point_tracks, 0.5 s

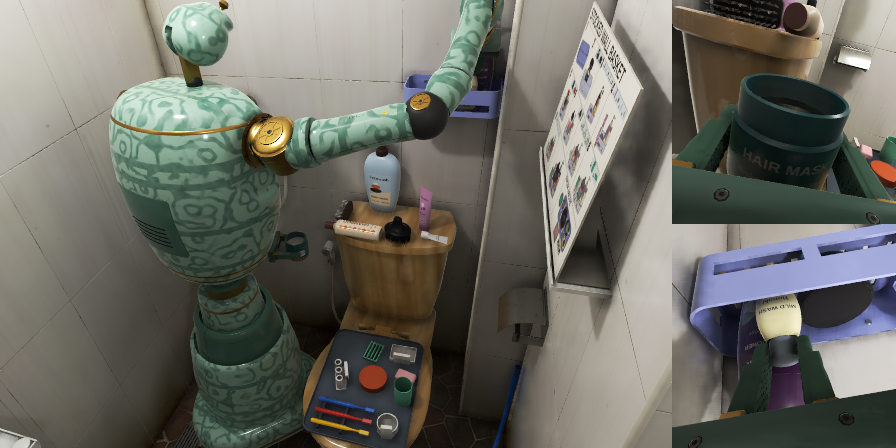R 342 -394 1190, 16 31 94, -98 -7 19, 23. L -124 76 1572, 99 1 -13, -11 61 -79, 76. Base. Camera 1228, -7 -80 -60
0: (475.4, 35.0, 1.077)
1: (478.8, 67.5, 1.186)
2: (461.1, 67.4, 1.194)
10: (263.2, 245.2, 1.588)
11: (295.4, 255.3, 1.534)
12: (300.4, 236.8, 1.610)
base: (0.000, 0.000, 0.000)

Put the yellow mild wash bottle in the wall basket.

0: (474.7, 40.8, 1.086)
1: (473.4, 72.9, 1.196)
2: (465.3, 72.8, 1.200)
10: (263.1, 245.2, 1.588)
11: (295.6, 254.2, 1.538)
12: (300.1, 237.6, 1.605)
